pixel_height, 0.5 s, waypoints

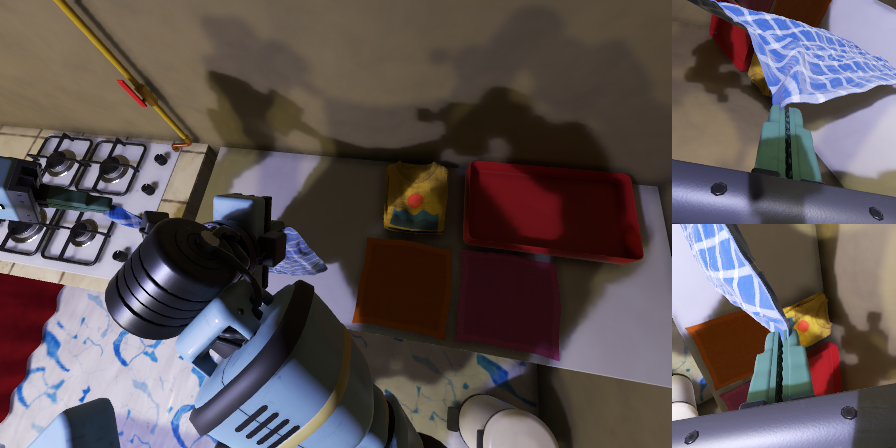R -132 404 148, 8 87 49, 14 -50 86, 2. L -411 399 199, 74 67 6, -67 74 -6, 2. Base. Camera 898, -10 93 35, 99 11 0

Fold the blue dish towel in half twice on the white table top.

R274229495500500500501 L101204500500500500501 B513500500
